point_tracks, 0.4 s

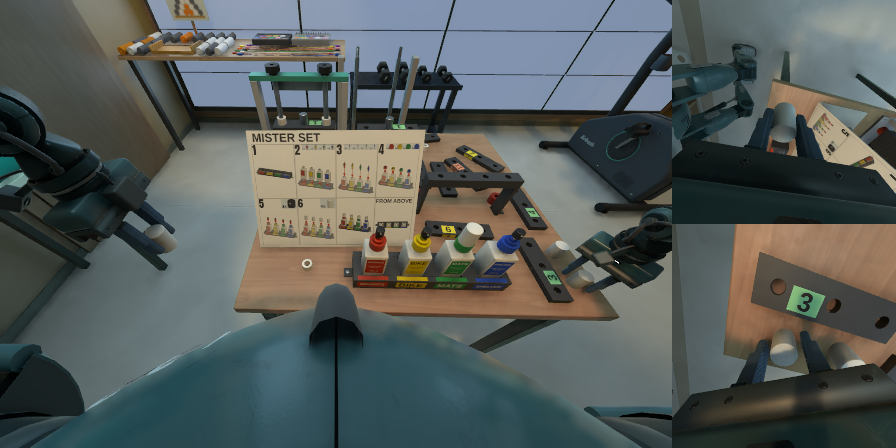R 598 135 569, 0 64 77, -49 -67 56, 44. L -296 24 390, 20 62 76, -2 -77 63, 30. Base. Head 0 50. Camera 548, 0 -64 -77
0: (626.3, 251.3, 0.477)
1: (593.6, 288.8, 0.552)
2: (565.4, 267.8, 0.587)
10: (85.3, 183.9, 0.299)
11: (165.1, 225.5, 0.406)
12: (151.2, 249.8, 0.374)
base: (0.000, 0.000, 0.000)
head: (0.001, 0.873)

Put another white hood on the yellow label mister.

0: (624.7, 252.0, 0.480)
1: (588.2, 286.1, 0.559)
2: (568.1, 271.0, 0.585)
10: (85.2, 184.0, 0.298)
11: (164.5, 226.4, 0.404)
12: (151.7, 248.8, 0.375)
head: (0.001, 0.872)
